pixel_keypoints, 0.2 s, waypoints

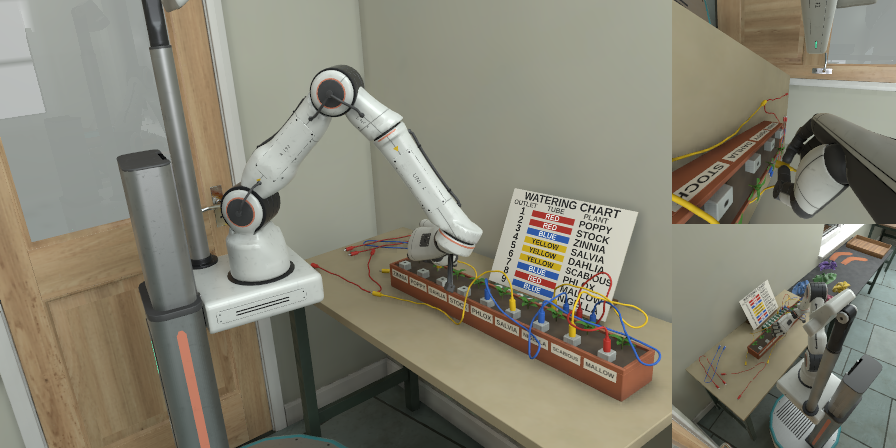R 288 102 1527, 51 29 81, -82 -12 56, 0, tips 25 59 154, 25 86 156, 9 65 89, -14 62 79, -31 59 72. Base. Camera 1558, -10 -94 -33

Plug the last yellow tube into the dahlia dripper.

R588538500608556500601555500t502517490i503484492m500499499r500499499l500500500 B500500500
